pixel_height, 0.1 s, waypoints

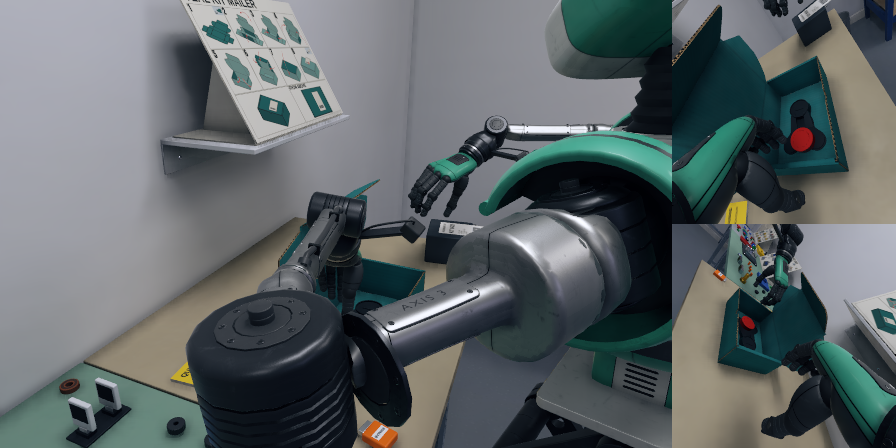R 223 350 973, -33 94 -2, -74 -27 -61, 76, tips 15 1 125, 21 92 126, 4 93 126, -13 93 122, -28 94 108. L 22 406 662, 0 100 -3, -4 -3 -100, 68, tips 15 -5 124, 21 -88 125, 4 -88 126, -13 -89 122, -27 -91 109. Base. Camera 521, 0 37 93, 100 -1 0

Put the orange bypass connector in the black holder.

R435210171499501499501t500499500i500500500m500501500r500500500l500500500 L338320115503566499501t500500500i500500500m500500500r500501500l500500500 B500500500
